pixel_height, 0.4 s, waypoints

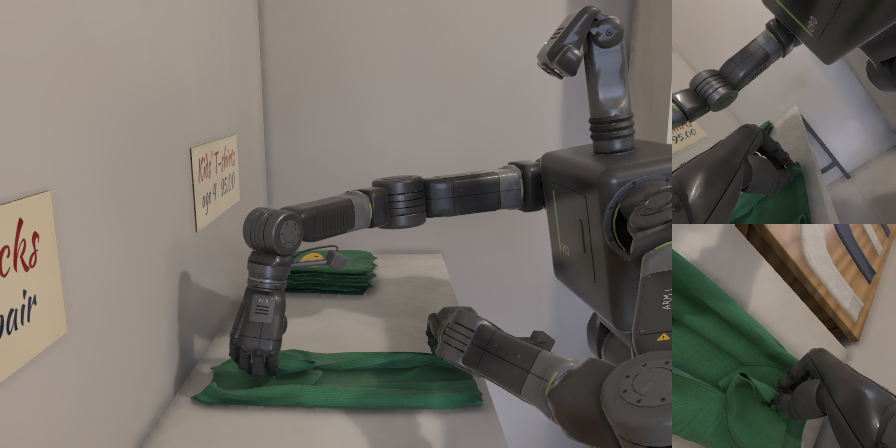R -117 426 925, -10 88 46, -12 44 -89, 0, tips 15 40 124, 22 50 126, 5 49 126, -13 47 122, -28 49 109. L 195 431 967, 4 83 55, -6 56 -83, 0, tips 15 -41 125, 21 -54 126, 5 -51 125, -12 -47 122, -28 -49 109. Base. Camera 459, -1 21 98, 100 3 0

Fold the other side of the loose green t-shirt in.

R267370032502500500501t505537479i496476488m500489494r500500500l500501500 L461357027502500500501t506461478i498524488m500511494r500500500l500500500
